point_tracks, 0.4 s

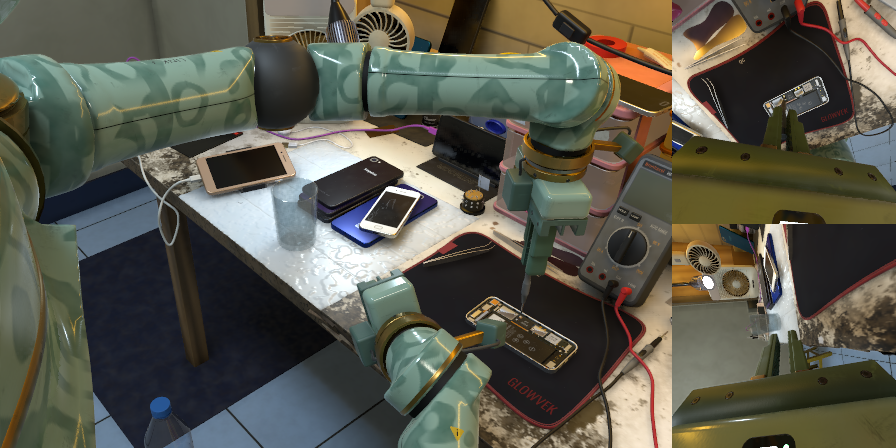R 43 85 769, -21 -24 95, 29 91 30, 13. L 226 41 769, 0 82 57, 4 57 -82, 8. Camera 568, 0 -82 -57
0: (404.7, 340.6, 0.655)
1: (368.4, 284.8, 0.764)
2: (376.4, 310.4, 0.774)
10: (552.4, 167.5, 0.700)
11: (536.7, 266.4, 0.758)
12: (529.8, 251.4, 0.780)

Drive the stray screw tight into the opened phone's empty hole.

0: (404.8, 340.8, 0.655)
1: (368.5, 284.9, 0.764)
2: (376.5, 310.5, 0.773)
10: (551.3, 166.8, 0.701)
11: (540.5, 261.5, 0.764)
12: (523.7, 254.8, 0.775)
